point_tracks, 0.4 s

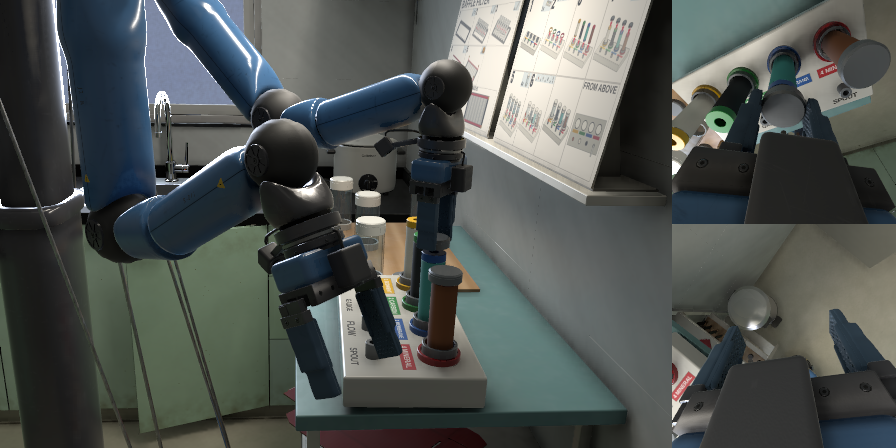R 22 140 611, 35 94 -3, -63 21 -75, 94. L 150 20 925, -2 96 28, -56 22 -80, 46. Base. Camera 486, 2 -96 -28
0: (315.7, 250.6, 0.615)
1: (388.8, 342.9, 0.654)
2: (320.2, 386.1, 0.568)
10: (439.3, 157.8, 0.892)
11: (424.3, 241.4, 0.899)
12: (443.0, 230.9, 0.952)
base: (0.000, 0.000, 0.000)

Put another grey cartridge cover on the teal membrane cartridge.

0: (315.8, 250.6, 0.615)
1: (388.8, 342.8, 0.654)
2: (320.2, 386.0, 0.569)
10: (439.9, 163.1, 0.895)
11: (425.6, 245.8, 0.904)
12: (442.8, 235.9, 0.953)
